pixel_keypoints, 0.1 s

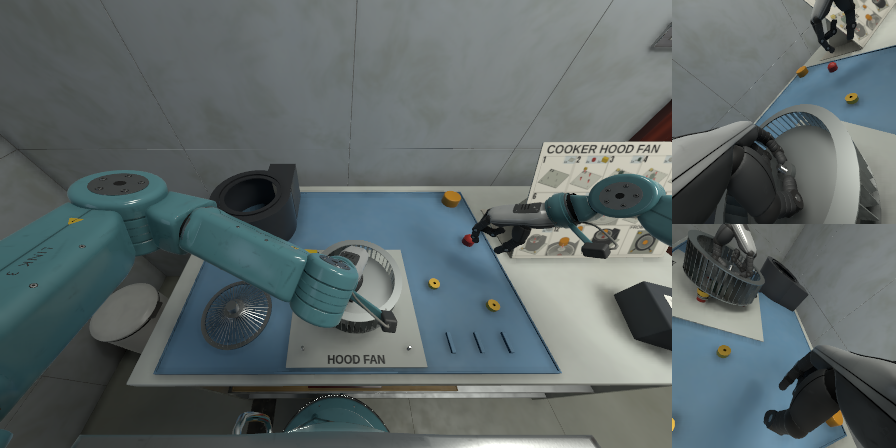R 358 46 529, 0 66 75, -78 -47 42, 19, tips 15 23 124, 16 71 125, 6 43 74. L 39 127 481, 4 64 77, -29 74 -60, 9, tips 18 -29 107, 20 -61 109, 7 -45 63. Base. Head 0 49. Camera 1331, 0 -66 -75

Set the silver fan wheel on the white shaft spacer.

R680473500660535497639521504t500493502i501509502m499501510 L518542503515593508518581496t500493496i501513493m500500500 B500500500 E499501
